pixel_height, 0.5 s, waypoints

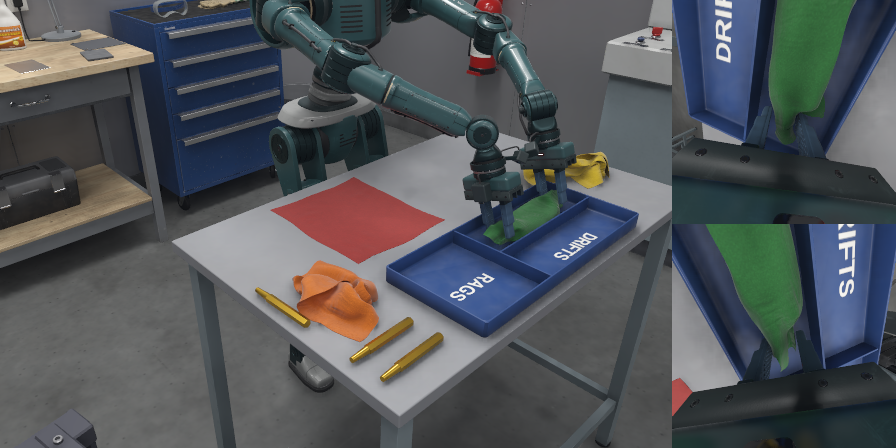R 327 637 1089, 22 95 -23, 63 -32 -71, 34. L 477 634 1226, 22 94 -25, -64 33 70, 34. Base. Camera 665, -1 49 87, 100 2 0

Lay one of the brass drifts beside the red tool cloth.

R480179129510500508501 L542145134511501508500 B500500500
